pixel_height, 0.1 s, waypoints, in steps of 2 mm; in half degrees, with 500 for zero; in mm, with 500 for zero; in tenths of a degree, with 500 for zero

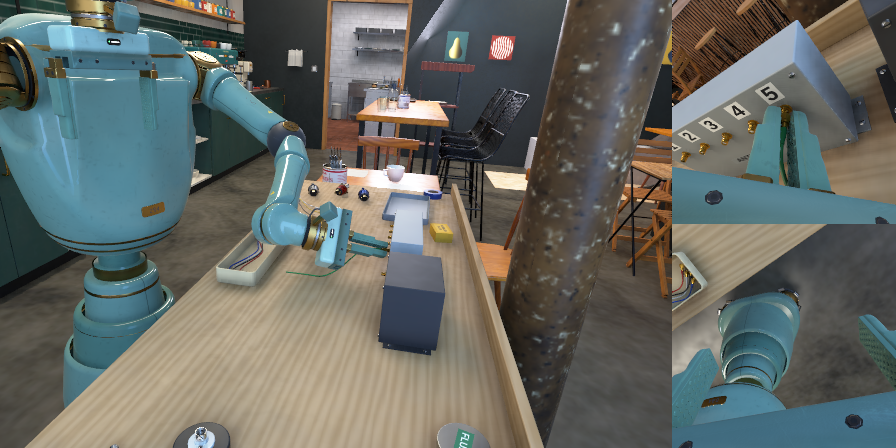R -305 94 598, 0 100 0, -50 0 -87, 110. L 105 334 765, 96 24 11, -12 76 -64, 7. Base. Camera 1255, 2 35 94, 100 -5 0

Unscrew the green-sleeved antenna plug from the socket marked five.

R112124581500500500500 L379248461426500514497 B500500499
